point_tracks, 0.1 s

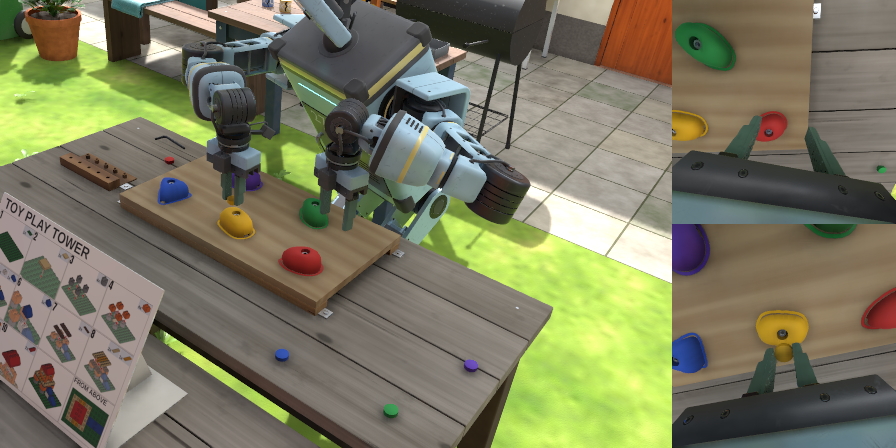R -221 -59 1457, -10 84 54, 80 38 -45, 24. L 0 -16 1371, -10 84 54, 62 47 -62, 62. Base. Camera 1684, 9 -84 -54
0: (232.7, 145.2, 1.392)
1: (224.5, 191.6, 1.467)
2: (239.5, 199.1, 1.447)
10: (341.2, 162.5, 1.307)
11: (348.1, 224.6, 1.346)
12: (322.8, 205.8, 1.397)
base: (0.000, 0.000, 0.000)

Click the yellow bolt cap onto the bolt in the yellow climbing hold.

0: (235.0, 151.5, 1.407)
1: (228.2, 197.9, 1.480)
2: (240.1, 203.9, 1.464)
